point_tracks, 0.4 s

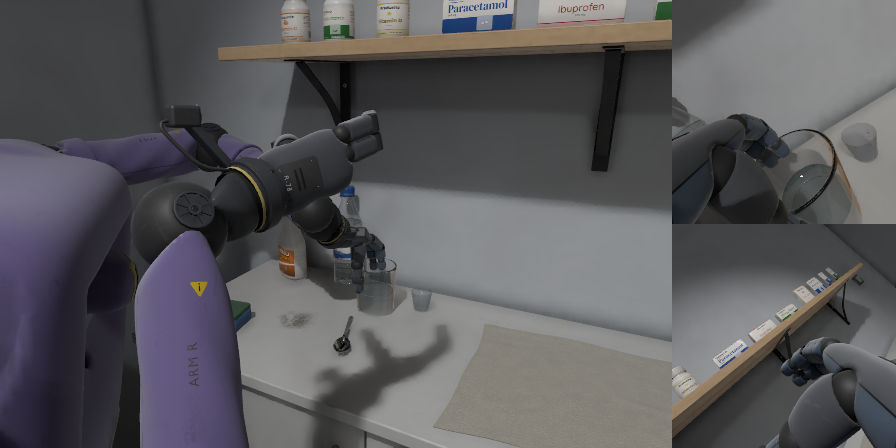R -12 -92 512, 9 -35 93, 97 -18 -16, 83, tips 17 -11 104, 26 92 107, 7 92 107. L 64 97 934, 26 91 32, -44 41 -80, 72, tips 16 5 106, 26 -83 107, 7 -83 107. Camera 1237, -2 -96 -29
0: (307.3, 163.5, 0.400)
1: (277.9, 146.7, 0.520)
2: (370.9, 126.8, 0.504)
3: (0.017, -0.011, 0.104)
4: (0.026, 0.092, 0.107)
5: (0.007, 0.092, 0.107)
10: (352.6, 216.6, 0.895)
11: (358.4, 285.2, 0.897)
12: (377.0, 261.7, 0.970)
13: (0.016, 0.005, 0.106)
14: (0.026, -0.083, 0.107)
15: (0.007, -0.083, 0.107)

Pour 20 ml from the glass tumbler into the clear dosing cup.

0: (307.6, 163.6, 0.400)
1: (278.1, 146.7, 0.520)
2: (371.1, 126.8, 0.504)
10: (352.9, 217.1, 0.894)
11: (357.4, 287.1, 0.893)
12: (378.0, 260.8, 0.974)
13: (0.016, 0.024, 0.097)
14: (0.026, -0.104, 0.100)
15: (0.007, -0.099, 0.102)
